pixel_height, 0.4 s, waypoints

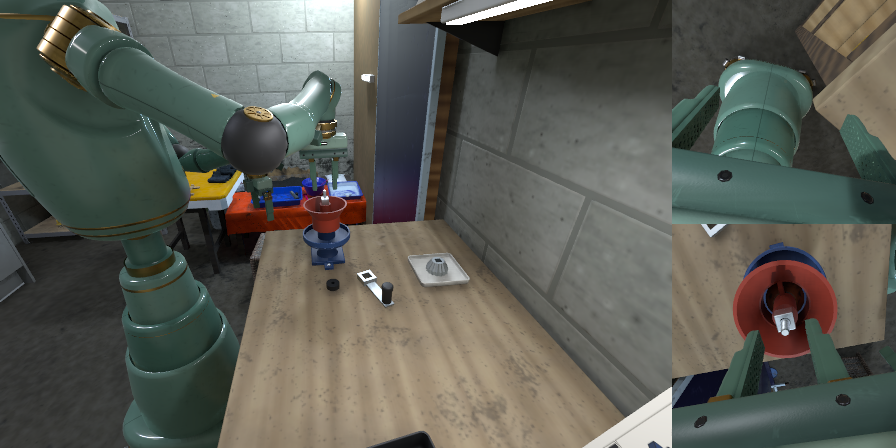R -35 261 712, 0 100 0, -99 0 -10, 39. L -252 418 906, 0 100 0, 56 0 -83, 110. Base. Camera 473, -1 46 89, 100 3 0

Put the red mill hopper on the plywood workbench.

R324197175500500500500 L262209055 B500500500
